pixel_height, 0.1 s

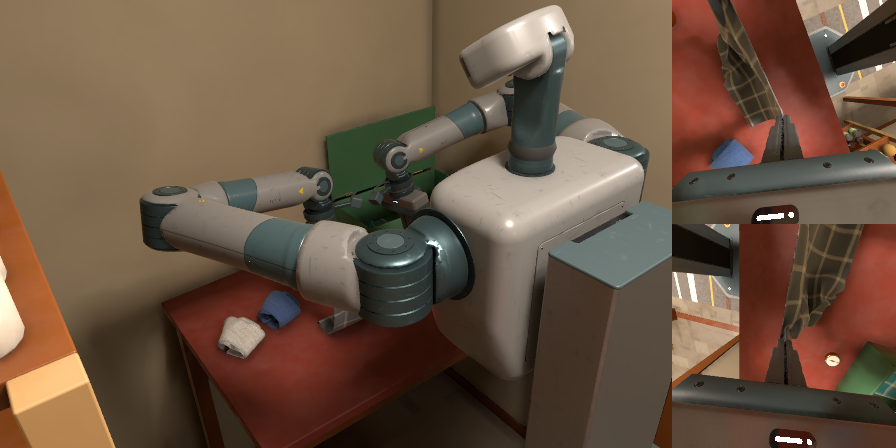R 146 809 1239, 22 97 -5, -57 17 80, 2. L -53 809 1101, 15 98 -10, 30 -14 -94, 2. Base. Camera 980, -4 50 86, 100 7 0

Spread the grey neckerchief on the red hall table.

R427266136499500501501 L348306136500500501503 B500500500
